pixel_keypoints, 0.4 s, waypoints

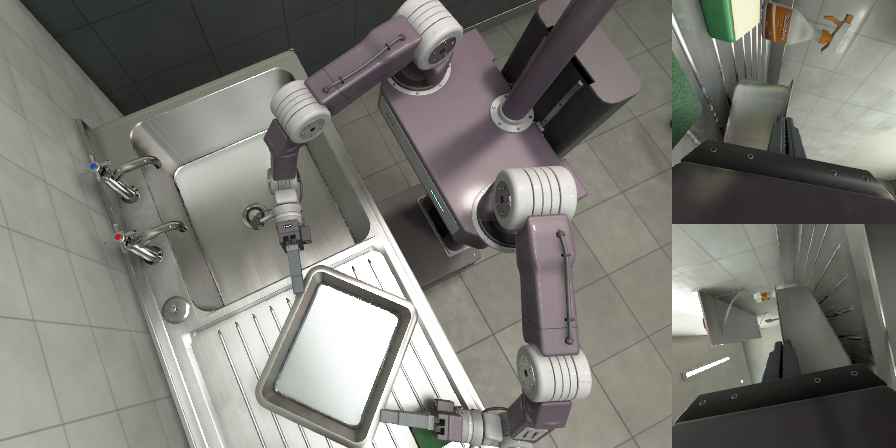R -83 143 981, 17 95 -27, 1 27 96, 2. L 102 395 906, -99 -11 5, -2 -28 -96, 2. Camera 1090, 0 -28 -96

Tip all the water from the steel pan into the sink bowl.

R454513477462590479462592472 L609797475550786476549785470
